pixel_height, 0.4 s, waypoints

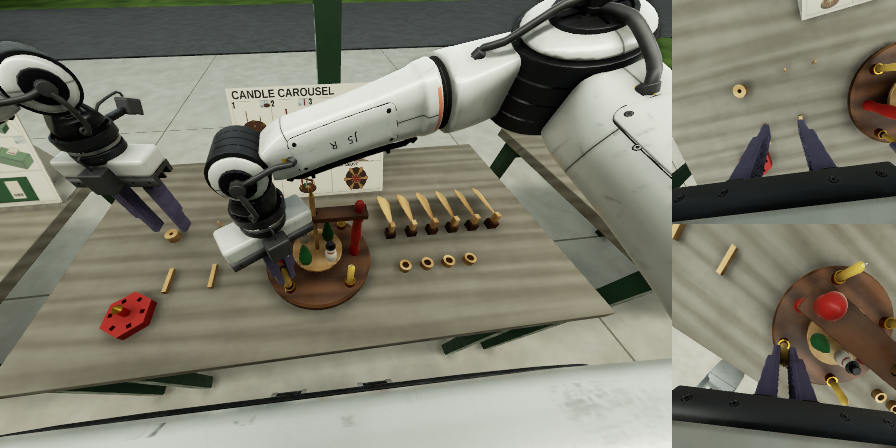R -101 405 197, 0 100 0, 81 0 59, 12. L -336 354 282, 0 100 0, 100 0 1, 45. Base. Head -6 52. Camera 500, 0 78 62, 100 0 0

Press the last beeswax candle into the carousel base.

R284275085500500500488 L169223146 B500500499 E502500
